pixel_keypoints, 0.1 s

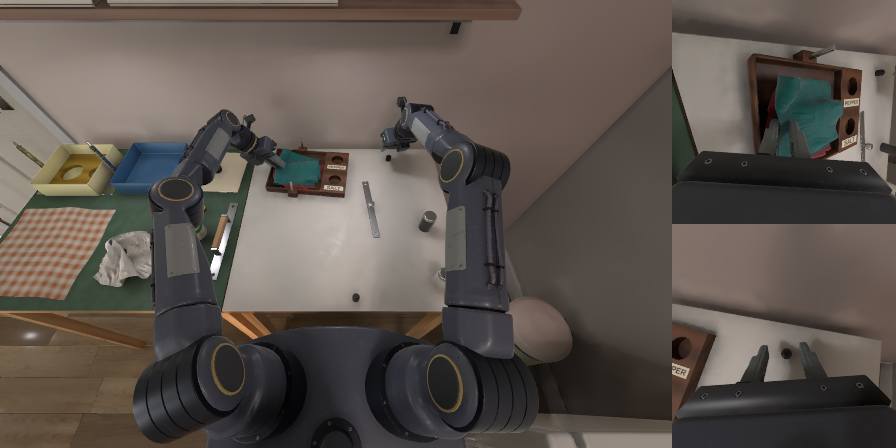R 190 -271 952, -13 7 99, 96 -22 14, 44. L -194 -203 936, 53 32 78, 84 -10 -53, 15. Base. Head 0 57. Camera 717, 0 -54 -84

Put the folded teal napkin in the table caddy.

R566363500 L416382500448408497438412503 B500500500 E501500
